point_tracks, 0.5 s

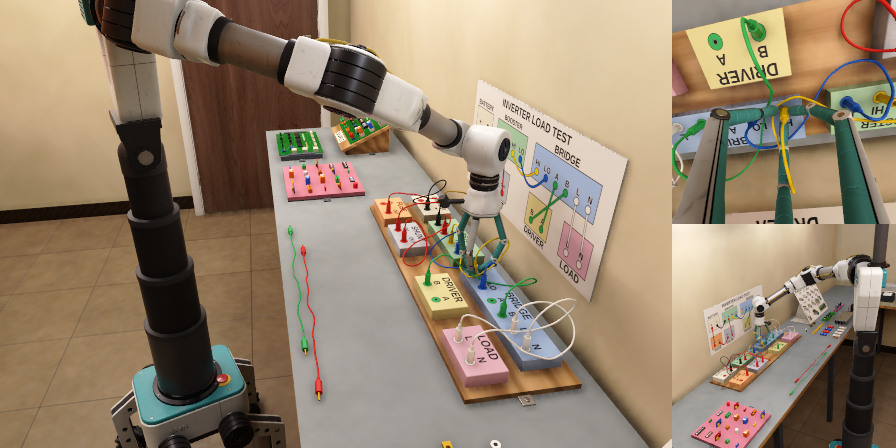R 317 102 1166, 3 89 45, 52 -40 76, 16, tips 0 -15 198, 12 7 198, -12 7 198. Base. Camera 703, -2 -88 -47
0: (478.8, 220.6, 1.112)
1: (471.2, 271.3, 1.152)
2: (476.0, 264.0, 1.180)
3: (0.000, -0.015, 0.198)
4: (0.012, 0.007, 0.198)
5: (-0.012, 0.007, 0.198)
base: (0.000, 0.000, 0.000)

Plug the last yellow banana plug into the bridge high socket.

0: (478.9, 215.8, 1.108)
1: (470.7, 268.1, 1.144)
2: (476.7, 258.6, 1.179)
3: (0.000, -0.020, 0.199)
4: (0.017, 0.010, 0.199)
5: (-0.017, 0.010, 0.199)
